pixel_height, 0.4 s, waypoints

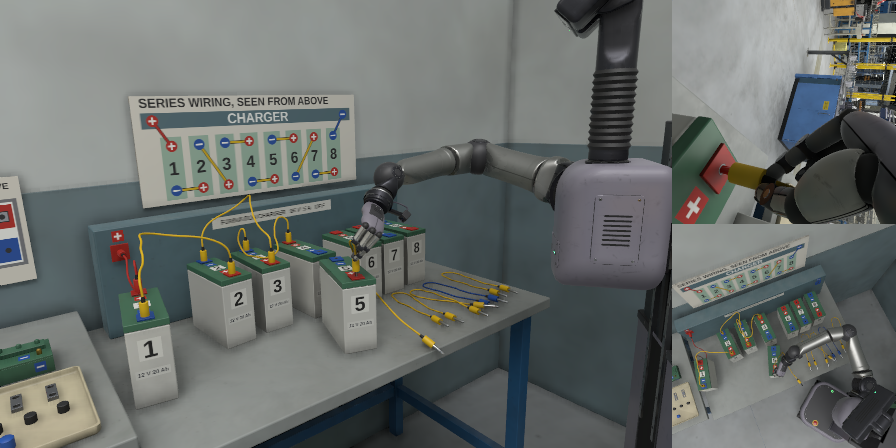R 32 289 958, -58 81 -6, 9 -1 -100, 0, tips 12 30 104, 14 47 105, 5 37 62, -8 34 55. Base. Camera 503, -1 22 97, 100 4 0

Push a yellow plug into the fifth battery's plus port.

R356263196500500500501t502510497i501491497m500500496r500500496 B500499500
